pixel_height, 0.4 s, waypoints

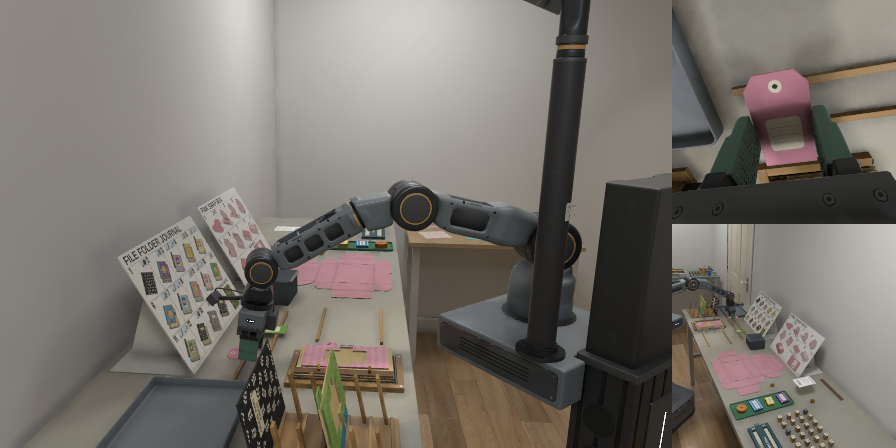R -181 523 1058, -15 99 1, 7 0 100, 49. Base. Camera 581, 0 22 97, 100 -1 0

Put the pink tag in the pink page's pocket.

R321336075500499499490
